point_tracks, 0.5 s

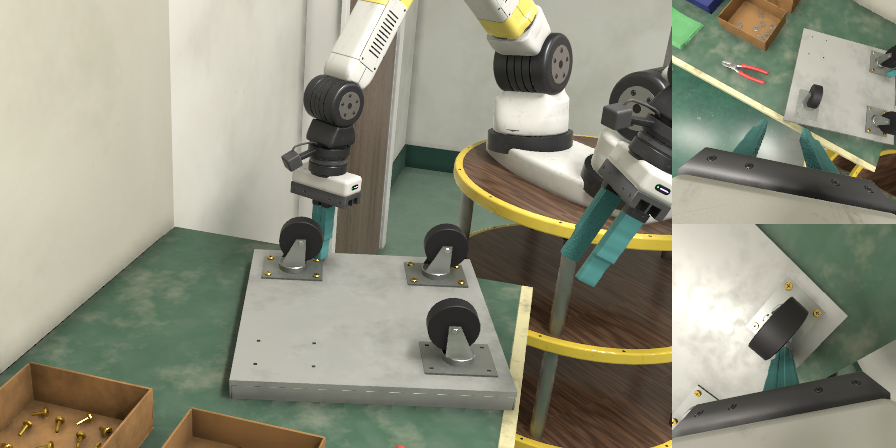R -27 46 1412, -9 93 35, -82 -27 50, 0. L 299 45 1007, -46 82 35, -2 -40 92, 56. Camera 655, 6 -92 -40
0: (325.1, 183.4, 1.370)
1: (323.7, 251.6, 1.407)
2: (314.2, 248.2, 1.417)
10: (638.6, 178.0, 0.965)
11: (571.9, 246.8, 1.042)
12: (590.0, 274.5, 0.972)

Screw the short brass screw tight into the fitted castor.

0: (326.5, 183.7, 1.365)
1: (327.0, 254.0, 1.396)
2: (313.1, 246.3, 1.422)
10: (637.9, 178.7, 0.965)
11: (571.2, 247.5, 1.041)
12: (589.2, 275.3, 0.971)
